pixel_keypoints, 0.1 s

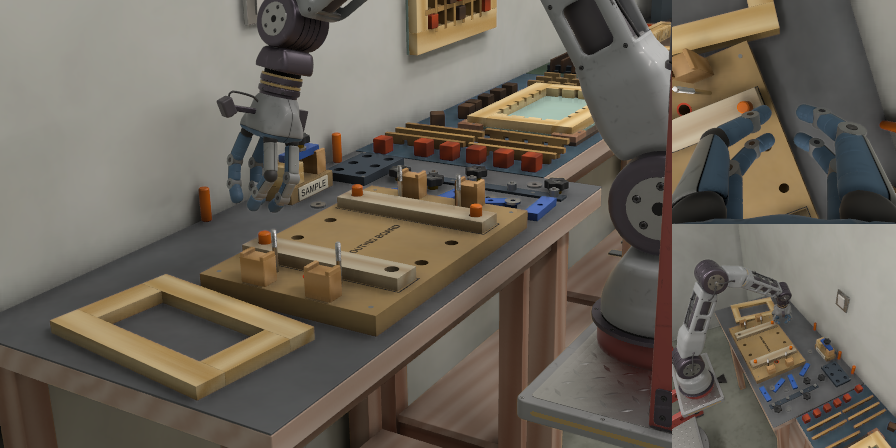R -113 -37 1499, -21 96 18, -58 -27 77, 27, tips 19 -21 147, 18 22 147, -18 19 146, -18 -20 147. Base. Camera 531, -5 -94 -34

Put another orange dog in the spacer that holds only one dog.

R430333514414458521407444521t500500500i500499500m500500500r500499500 B500500500
